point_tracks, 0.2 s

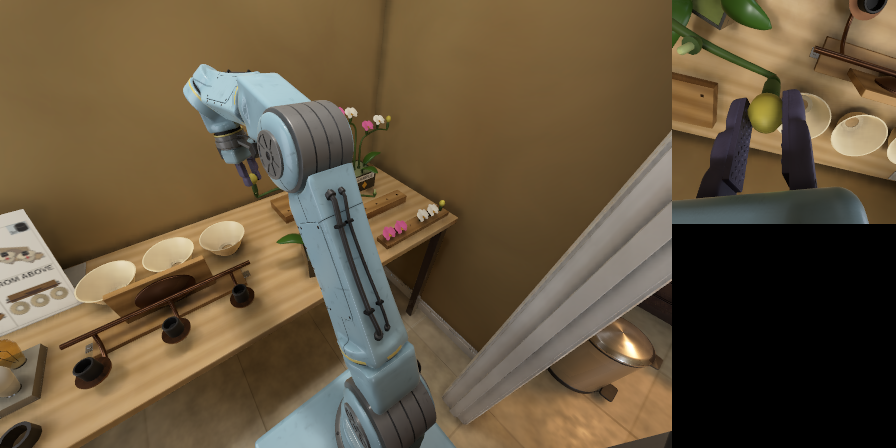R -211 -107 626, 19 80 58, -46 59 -67, 22. Camera 696, 0 -75 -66
0: (226.9, 129.4, 0.557)
1: (253.8, 175.1, 0.640)
2: (242.0, 183.3, 0.612)

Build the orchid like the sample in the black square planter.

0: (228.7, 134.0, 0.564)
1: (253.7, 179.5, 0.644)
2: (244.8, 185.9, 0.622)
